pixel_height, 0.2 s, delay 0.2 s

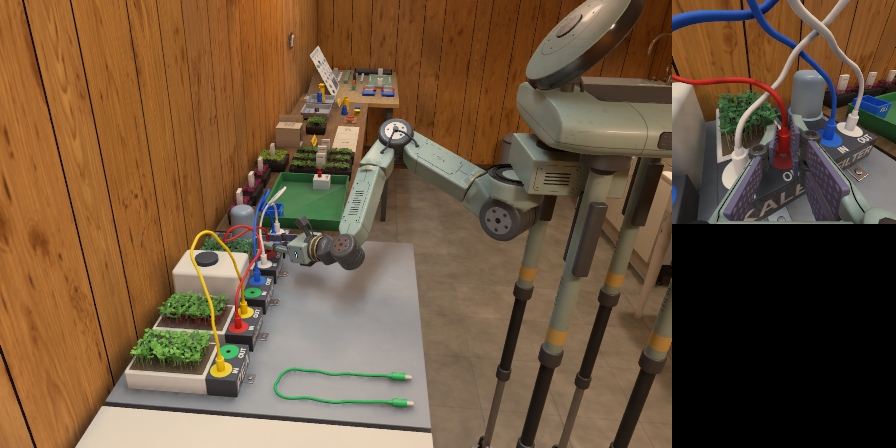R -163 669 1200, -82 21 53, 54 -2 84, 14. Base. Camera 751, 1 45 89, 100 -2 0

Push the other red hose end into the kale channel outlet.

R269249062497500495486 B500500500
